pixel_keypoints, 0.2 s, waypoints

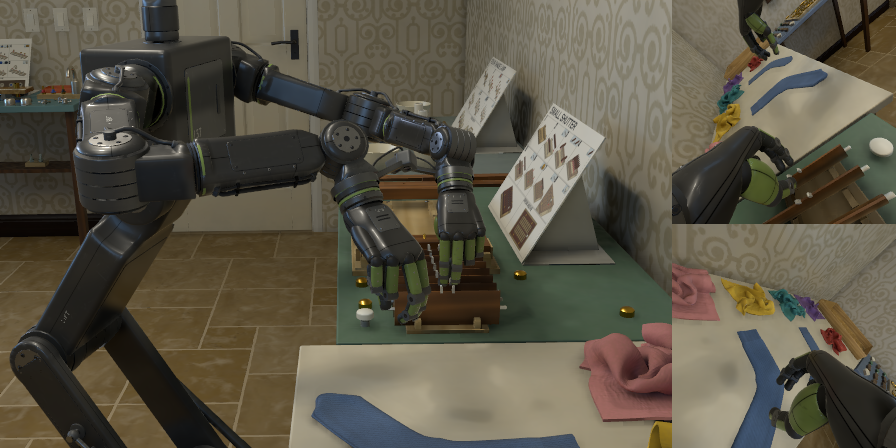R 80 109 1096, 2 95 30, 57 24 -79, 32, tips 15 24 124, 24 70 125, 6 70 125, -10 40 67, -21 39 59. L 189 84 1394, 2 95 31, 1 -31 95, 15, tips 15 -32 125, 24 -62 126, 7 -62 125, -10 -40 66, -21 -39 60. Base. Camera 588, -2 -95 -30

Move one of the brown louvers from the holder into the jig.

R560492500549613498571630501t500500500i500500500m500500501r500500499l500500501 L612482503609578503612589503i500500500m500500500r500499499l500500500 B500500500
